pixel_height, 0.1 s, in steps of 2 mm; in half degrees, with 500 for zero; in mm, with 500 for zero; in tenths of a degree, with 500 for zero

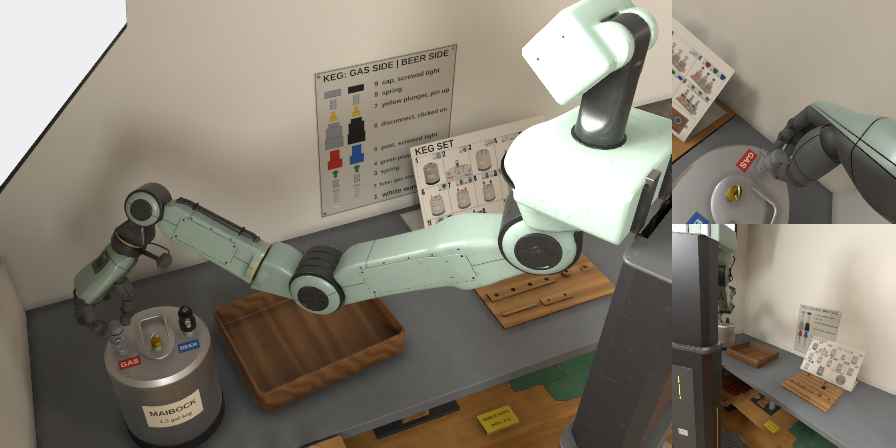R -460 1033 957, 0 100 0, -88 0 -47, 20, tips 18 34 149, 31 73 151, 8 73 150, -13 49 75. Base. Camera 2115, -2 64 77, 100 3 0

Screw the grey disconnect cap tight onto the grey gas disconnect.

R112322541500533500485t502513497i499491497m500496498r500500498 B500500500
